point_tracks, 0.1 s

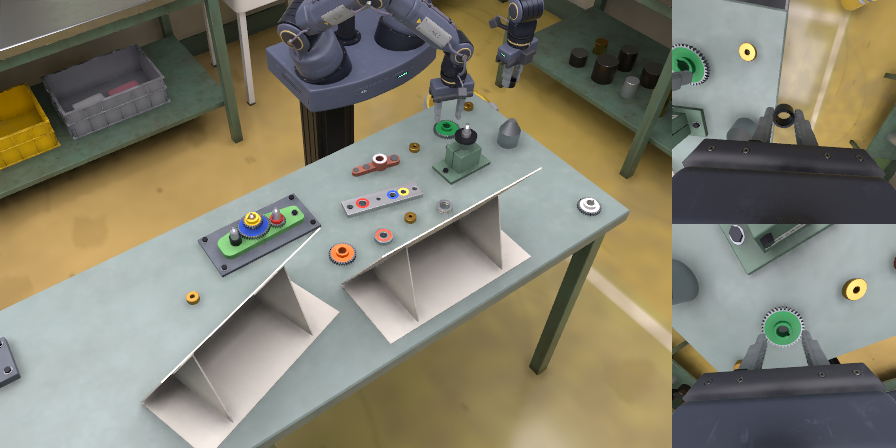R 314 -304 1827, 3 66 75, -98 18 -12, 50. L 493 -407 1835, 3 66 75, 80 -47 38, 29. Base. Camera 2091, -3 -66 -75
0: (451.3, 79.5, 1.737)
1: (458.6, 112.7, 1.831)
2: (434.8, 116.7, 1.823)
10: (517.6, 41.9, 1.745)
11: (515.8, 75.4, 1.845)
12: (503.7, 82.1, 1.826)
base: (0.000, 0.000, 0.000)

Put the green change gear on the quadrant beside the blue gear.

0: (451.3, 80.4, 1.739)
1: (458.6, 113.5, 1.834)
2: (434.9, 117.5, 1.825)
10: (517.5, 41.9, 1.745)
11: (512.2, 77.4, 1.839)
12: (507.2, 80.1, 1.832)
